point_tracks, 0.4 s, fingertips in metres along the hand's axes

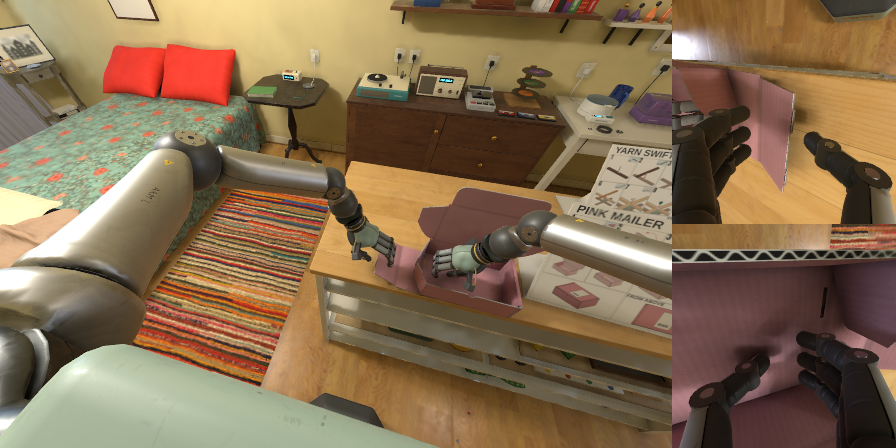R 336 145 777, -27 44 86, -92 -38 -9, 27, tips 0 -24 145, 23 21 147, 0 21 146, -23 22 146. L 126 103 771, 47 67 57, -84 12 53, 54, tips 0 29 142, 23 -42 147, 0 -42 147, -23 -42 147. Base. Head 15 49. Camera 1532, 0 -65 -76
0: (471.7, 257.2, 0.674)
1: (450.0, 272.5, 0.779)
2: (436.6, 266.9, 0.774)
3 thumb: (0.000, -0.024, 0.145)
4 index: (0.023, 0.021, 0.147)
5 middle: (0.000, 0.021, 0.146)
6 ring: (-0.023, 0.022, 0.146)
10: (359.9, 230.9, 0.702)
11: (364.9, 257.0, 0.791)
12: (387.2, 255.8, 0.751)
13 thumb: (0.000, 0.029, 0.142)
14 index: (0.023, -0.042, 0.147)
15 middle: (0.000, -0.042, 0.147)
16 ring: (-0.023, -0.042, 0.147)
base: (0.000, 0.000, 0.000)
head: (0.261, 0.859)

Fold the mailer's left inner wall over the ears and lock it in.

0: (468.4, 260.7, 0.682)
1: (446.2, 275.4, 0.786)
2: (433.4, 269.8, 0.781)
3 thumb: (0.000, -0.023, 0.146)
4 index: (0.023, 0.022, 0.147)
6 ring: (-0.023, 0.021, 0.147)
10: (320.3, 232.7, 0.691)
11: (329.0, 259.2, 0.792)
12: (362.3, 249.3, 0.728)
13 thumb: (0.000, 0.062, 0.145)
14 index: (0.023, -0.062, 0.147)
15 middle: (0.000, -0.062, 0.147)
16 ring: (-0.023, -0.062, 0.147)
base: (0.000, 0.000, 0.002)
